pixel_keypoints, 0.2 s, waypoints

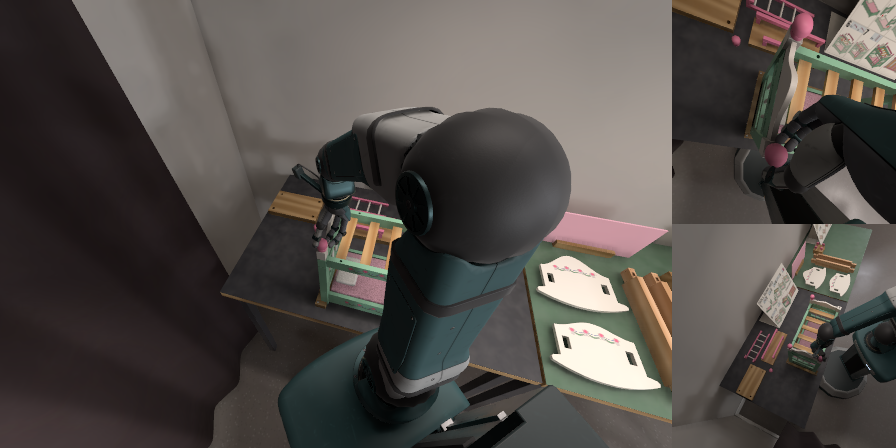R -33 43 685, -42 84 34, 57 -4 82, 33, tips 15 23 124, 20 71 125, 3 71 125. Base. Camera 895, 0 -64 -77

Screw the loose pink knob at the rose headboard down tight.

R479453520485528500484521500t500500500i501500500m500500500 B500500500
